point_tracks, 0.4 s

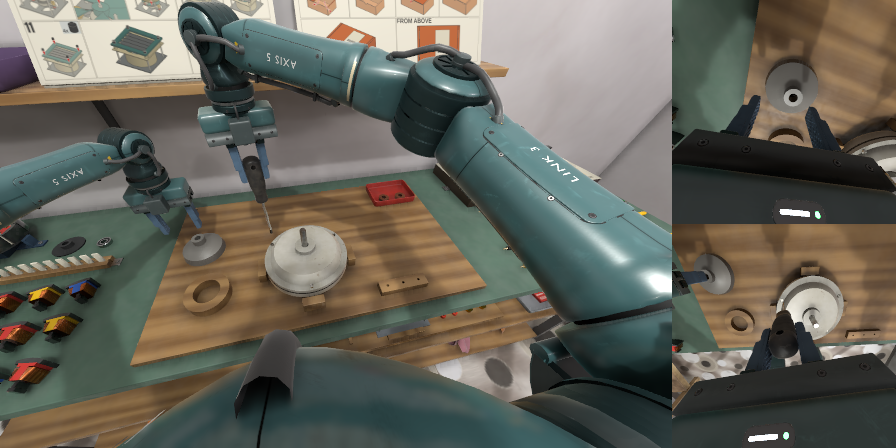R -160 -99 440, 0 71 70, 92 -27 27, 31. L -388 4 563, 0 71 71, 95 -21 22, 64. Base. Camera 517, 0 -71 -70
0: (234.2, 106.5, 0.355)
1: (239.8, 175.1, 0.433)
2: (266.7, 169.7, 0.447)
10: (153.6, 185.1, 0.478)
11: (198.8, 221.1, 0.572)
12: (162.1, 228.2, 0.554)
base: (0.000, 0.000, 0.000)

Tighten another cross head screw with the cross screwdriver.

0: (231.9, 112.8, 0.361)
1: (241.4, 180.5, 0.436)
2: (261.1, 173.2, 0.454)
10: (153.7, 185.1, 0.478)
11: (198.9, 221.1, 0.572)
12: (162.2, 228.2, 0.554)
